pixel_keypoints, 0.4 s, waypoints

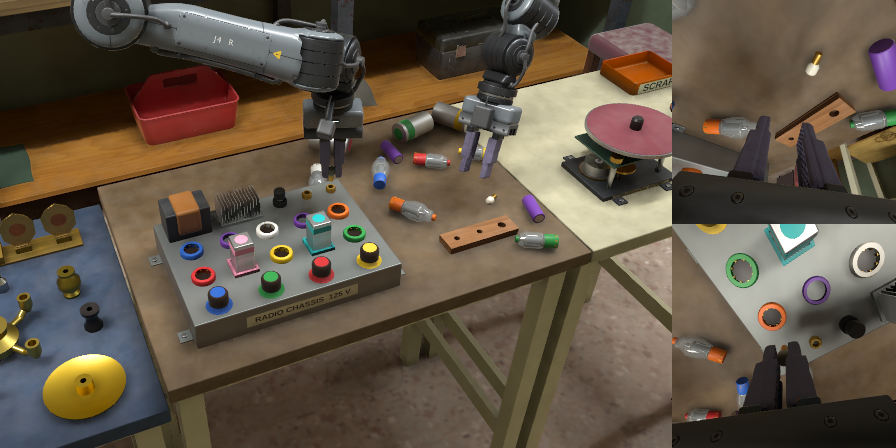R -8 -96 1286, -2 77 64, -100 3 -7, 11. L 253 -101 1367, -21 93 29, 82 33 -47, 30. Base. Camera 880, 2 -77 -64

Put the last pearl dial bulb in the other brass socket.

R474332523479417525471425518 L671335497672428524648413524 B500500500
